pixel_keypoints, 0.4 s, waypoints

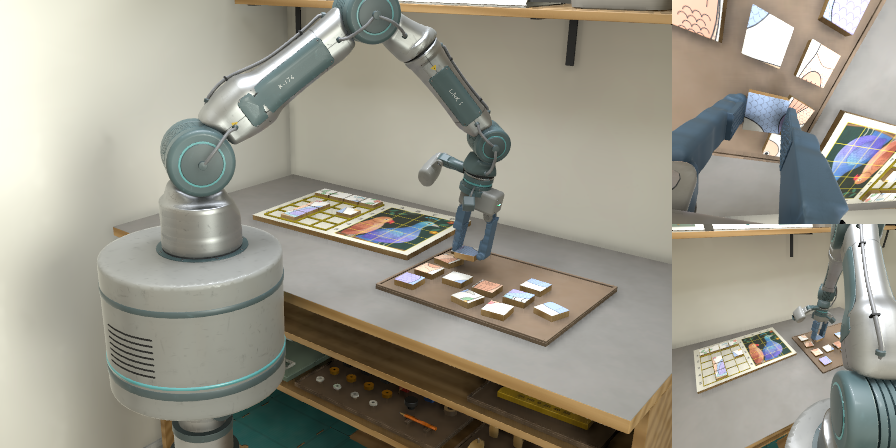R 274 48 1665, -16 88 44, -79 -38 47, 46. Base. Camera 652, 0 -94 -33

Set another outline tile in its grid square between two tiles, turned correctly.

R592428561591504561566495546 B500500500
